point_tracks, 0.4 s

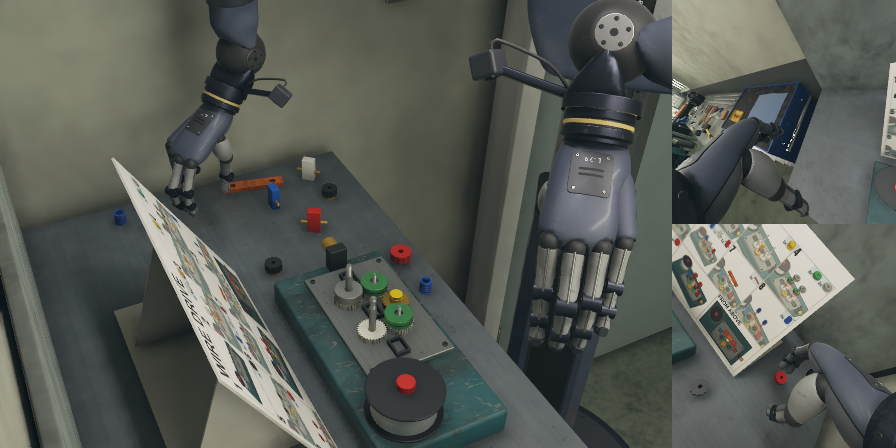R -198 -44 1246, 0 78 62, -67 46 -58, 55, tips 15 12 125, 23 82 126, 6 81 125, -10 41 65, -22 39 59. L 192 58 734, 0 78 62, 26 -60 76, 96, tips 15 12 123, 21 -106 124, 4 -106 125, -13 -107 122, -28 -104 102. Camera 1739, 0 -78 -62
0: (197.3, 127.0, 1.171)
1: (224.2, 183.6, 1.268)
2: (186.9, 205.2, 1.224)
3: (0.015, 0.012, 0.125)
4: (0.023, 0.082, 0.126)
5: (0.006, 0.081, 0.125)
6: (-0.010, 0.041, 0.065)
7: (-0.022, 0.039, 0.059)
10: (572.8, 178.7, 0.659)
11: (551.8, 247.6, 0.778)
12: (544.0, 332.6, 0.690)
13: (0.015, 0.012, 0.123)
14: (0.021, -0.106, 0.124)
15: (0.004, -0.106, 0.125)
16: (-0.013, -0.107, 0.122)
17: (-0.028, -0.104, 0.102)

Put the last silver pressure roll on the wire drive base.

0: (155.0, 127.4, 1.237)
1: (186.4, 184.1, 1.327)
2: (142.6, 198.4, 1.295)
3: (0.015, 0.011, 0.125)
5: (0.006, 0.082, 0.126)
7: (-0.021, 0.039, 0.059)
10: (572.6, 179.1, 0.659)
11: (551.7, 247.9, 0.778)
12: (543.9, 333.0, 0.690)
